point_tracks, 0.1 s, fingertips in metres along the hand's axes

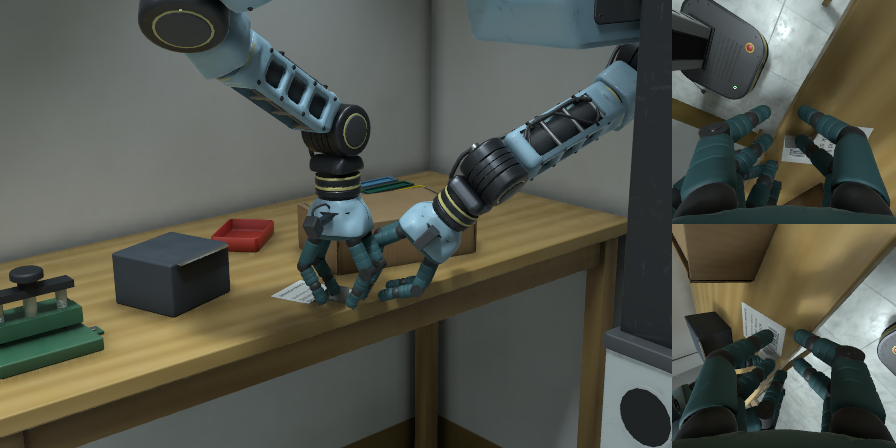R 62 75 1317, -64 64 42, 70 72 -3, 20, tips 19 -18 131, 19 18 131, -19 18 131, -19 -18 131. L 9 91 1275, 4 96 27, -91 -8 42, 27, tips 19 22 131, 19 -21 131, -19 -21 131, -19 21 131. Base. Camera 1274, -2 -96 -28
0: (439.7, 221.5, 1.267)
1: (370.0, 267.2, 1.318)
2: (390.2, 287.9, 1.317)
3 thumb: (0.019, -0.018, 0.131)
4 index: (0.019, 0.018, 0.131)
5 middle: (-0.019, 0.018, 0.131)
6 ring: (-0.019, -0.018, 0.131)
10: (337.9, 204.1, 1.242)
11: (325.7, 289.1, 1.284)
12: (357.5, 292.9, 1.265)
13 thumb: (0.019, 0.022, 0.131)
14 index: (0.019, -0.021, 0.131)
15 middle: (-0.019, -0.021, 0.131)
16 ring: (-0.019, 0.021, 0.131)
base: (0.000, 0.000, 0.000)

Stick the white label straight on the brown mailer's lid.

0: (439.7, 221.5, 1.267)
1: (369.9, 267.2, 1.318)
2: (390.2, 287.9, 1.317)
10: (335.7, 206.6, 1.244)
11: (323.5, 291.3, 1.286)
12: (355.4, 295.2, 1.267)
13 thumb: (0.019, 0.021, 0.131)
14 index: (0.019, -0.022, 0.131)
15 middle: (-0.019, -0.020, 0.131)
